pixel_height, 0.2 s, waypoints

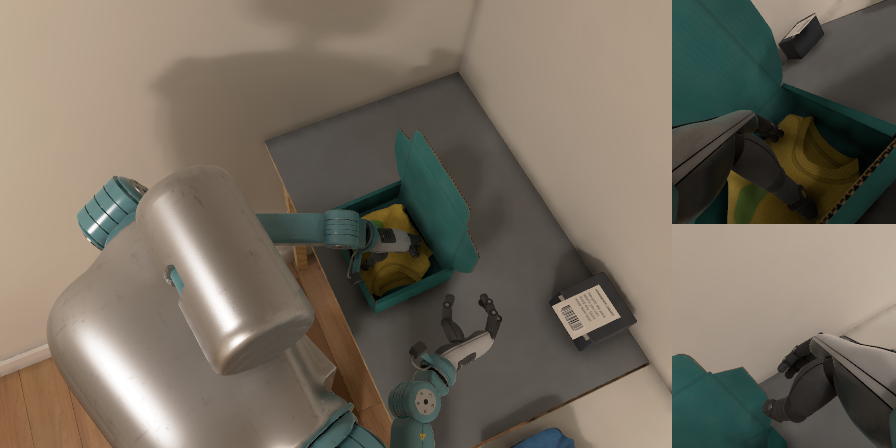R 243 1072 356, 5 26 97, 100 0 -5, 45, tips 15 16 124, 21 76 125, 4 77 125. L 120 1230 506, 3 100 1, -96 3 -29, 96, tips 15 12 123, 21 -105 125, 4 -105 126. Base. Camera 1254, 0 90 43, 100 0 0

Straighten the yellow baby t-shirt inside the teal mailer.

R467300182500500500499t500500500m500500500 L391258024500498500500t500500501i500500500m500501500 B500500500
